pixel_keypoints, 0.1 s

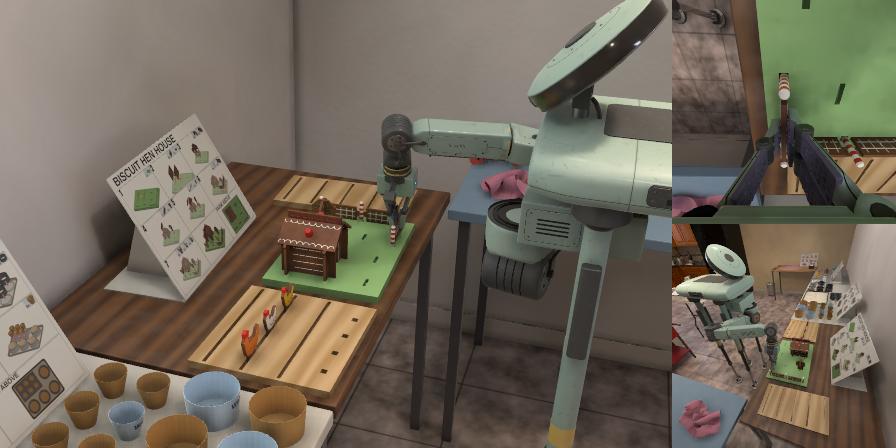R 147 -7 1951, 6 76 64, -96 -14 26, 6. Base. Camera 926, 1 -89 -45

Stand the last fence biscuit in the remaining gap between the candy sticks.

R560436500567497500554495501 B500500500
